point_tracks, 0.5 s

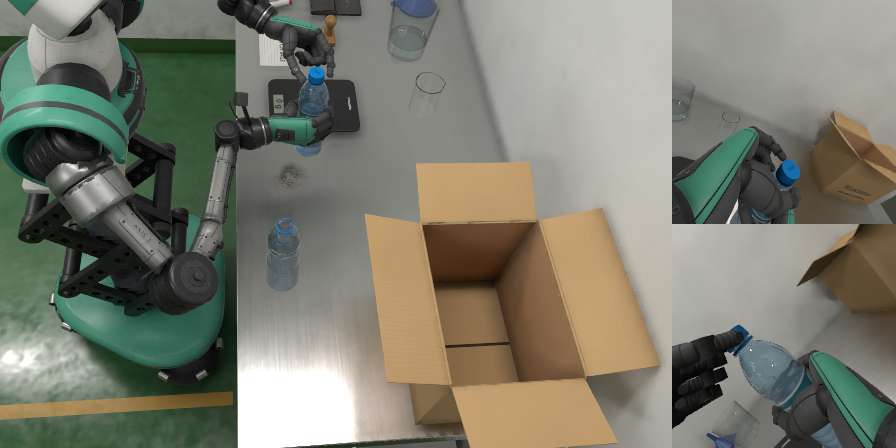R -31 -263 1280, 51 -67 54, 86 46 -23, 15, tips 15 28 121, 21 61 122, 4 56 120, -12 66 121, -27 77 108. L -40 -296 1177, 31 95 -5, -91 28 -30, 27, tips 15 -18 124, 15 -76 125, 6 -44 74, -10 -40 66, -21 -39 60. Camera 1126, 10 -52 -85
0: (289.7, 133.3, 1.215)
1: (313.3, 96.8, 1.284)
2: (327.4, 103.7, 1.276)
3: (0.015, 0.028, 0.121)
4: (0.021, 0.061, 0.122)
5: (0.004, 0.056, 0.120)
6: (-0.012, 0.066, 0.121)
7: (-0.027, 0.077, 0.108)
10: (295.9, 16.1, 1.183)
11: (303.5, 75.4, 1.170)
12: (325.5, 70.4, 1.184)
13: (0.015, -0.018, 0.124)
14: (0.015, -0.076, 0.125)
15: (0.006, -0.044, 0.074)
16: (-0.010, -0.040, 0.066)
17: (-0.021, -0.039, 0.060)

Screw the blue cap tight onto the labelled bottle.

0: (280.6, 125.5, 1.221)
1: (321.2, 99.4, 1.280)
2: (327.5, 104.8, 1.273)
3: (0.020, 0.072, 0.100)
4: (0.020, 0.042, 0.116)
5: (0.004, 0.057, 0.120)
6: (-0.012, 0.067, 0.121)
7: (-0.026, 0.071, 0.108)
10: (272.0, 30.1, 1.154)
11: (312.7, 79.0, 1.165)
12: (321.4, 70.0, 1.180)
13: (0.014, -0.029, 0.124)
14: (0.015, -0.063, 0.125)
15: (0.006, -0.044, 0.073)
